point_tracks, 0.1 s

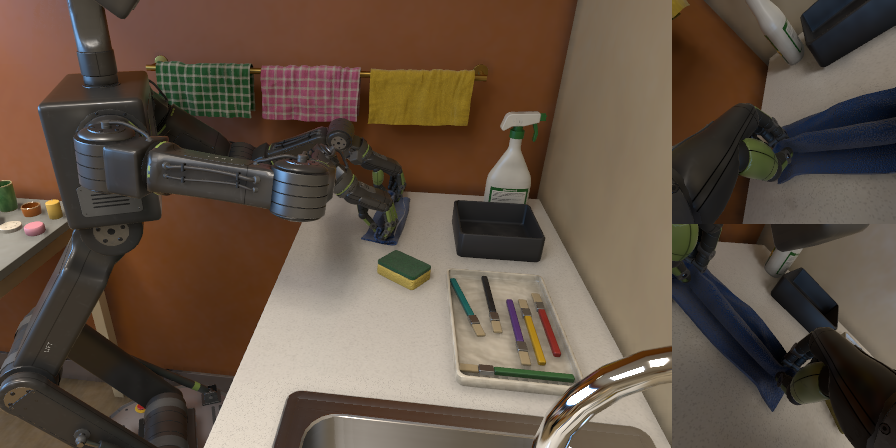R 99 16 1172, 15 87 46, 99 -16 -2, 0, tips 16 47 121, 18 61 126, 3 58 124, -13 54 122, -28 56 109. L 145 -70 1339, 15 85 50, -98 20 -5, 0, tips 17 -46 120, 20 -62 126, 4 -57 124, -13 -55 122, -27 -57 110. Base. Camera 1483, 0 -89 -46
0: (371.1, 183.0, 1.116)
1: (373.0, 230.4, 1.172)
2: (381.5, 229.1, 1.171)
3: (0.016, 0.047, 0.121)
4: (0.018, 0.061, 0.126)
5: (0.003, 0.058, 0.124)
6: (-0.013, 0.054, 0.122)
7: (-0.028, 0.056, 0.109)
10: (384.7, 155.5, 1.279)
11: (385.6, 197.6, 1.338)
12: (392.9, 196.1, 1.339)
13: (0.017, -0.046, 0.120)
14: (0.020, -0.062, 0.126)
15: (0.004, -0.057, 0.124)
16: (-0.013, -0.055, 0.122)
17: (-0.027, -0.057, 0.110)
base: (0.000, 0.000, 0.000)

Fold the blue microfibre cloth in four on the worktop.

0: (371.3, 183.5, 1.116)
1: (373.2, 230.9, 1.172)
2: (381.6, 229.5, 1.171)
3: (0.020, 0.072, 0.106)
4: (0.019, 0.038, 0.117)
5: (0.004, 0.048, 0.120)
6: (-0.013, 0.053, 0.122)
7: (-0.027, 0.055, 0.109)
10: (384.8, 155.9, 1.279)
11: (385.6, 198.0, 1.339)
12: (392.9, 196.5, 1.340)
13: (0.020, -0.071, 0.107)
14: (0.020, -0.038, 0.117)
15: (0.005, -0.049, 0.121)
16: (-0.013, -0.054, 0.122)
17: (-0.027, -0.056, 0.110)
